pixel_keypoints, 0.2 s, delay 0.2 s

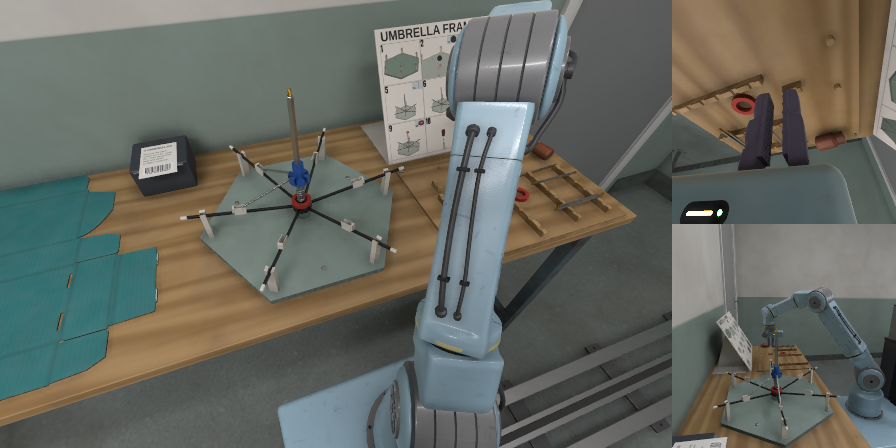R 335 -172 721, 4 66 75, -16 -74 66, 10. Base. Camera 1267, 0 -66 -75

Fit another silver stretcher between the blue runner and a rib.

R713318533692397530683387528 B500500500
